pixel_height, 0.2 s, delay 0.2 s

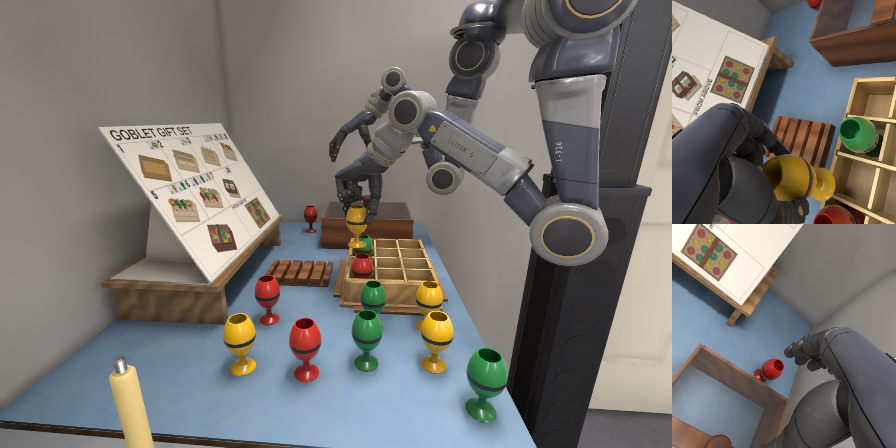R 50 111 995, 0 100 0, -100 0 9, 96, tips 15 -12 123, 21 106 124, 4 106 125, -13 107 122, -28 104 102. L 44 196 672, -11 99 -10, 68 0 -74, 27, tips 15 -18 124, 15 -73 126, 7 -45 62, -10 -42 56, -22 -42 51. Base. Camera 364, 0 30 95, 100 1 0

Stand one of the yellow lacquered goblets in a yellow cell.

R352157253 L363227136501506500484t501487498i501513498m500501500r500500500l501501500 B500500500
